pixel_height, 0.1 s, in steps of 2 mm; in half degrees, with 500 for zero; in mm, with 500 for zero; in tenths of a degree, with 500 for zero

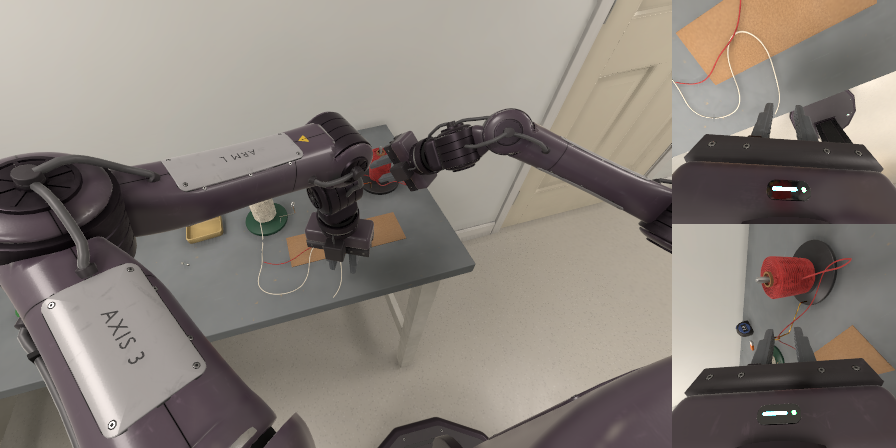R 66 493 565, -58 64 50, 52 76 -38, 28. L -25 536 346, 0 100 0, 97 -1 -26, 30. Base. Camera 1425, -6 76 64, 100 7 0

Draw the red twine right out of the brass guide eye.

R378171463500500500500 L342263444 B500500500
